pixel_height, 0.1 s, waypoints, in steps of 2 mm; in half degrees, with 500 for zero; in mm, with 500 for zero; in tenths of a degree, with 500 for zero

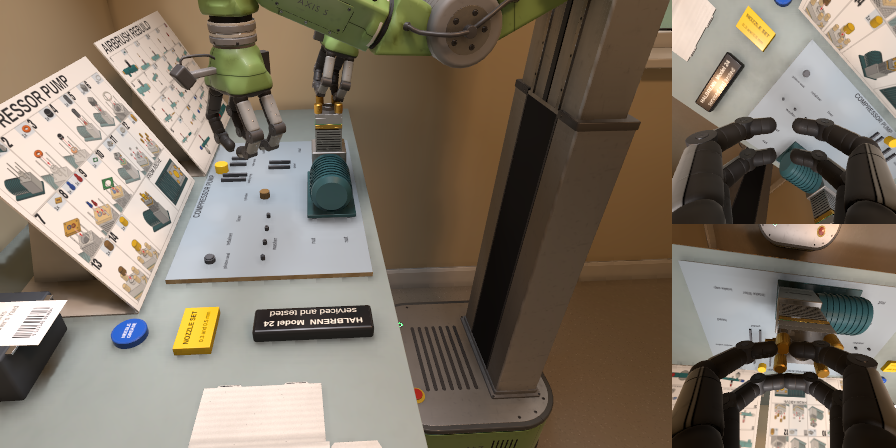R -22 281 901, -27 96 -5, 19 0 -98, 10, tips 20 -13 130, 18 13 131, -18 5 129, -18 -5 129. L -131 267 601, 0 100 0, -69 0 73, 15, tips 19 15 131, 18 -16 131, -18 -15 130, -18 15 130. Base. Camera 1278, 0 55 84, 100 0 0

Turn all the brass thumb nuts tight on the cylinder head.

R325096498500528500490t499518488i500471478m500476479r500524479 L246150506501501500501t500500500i500500500m500501500r500500500 B500500500
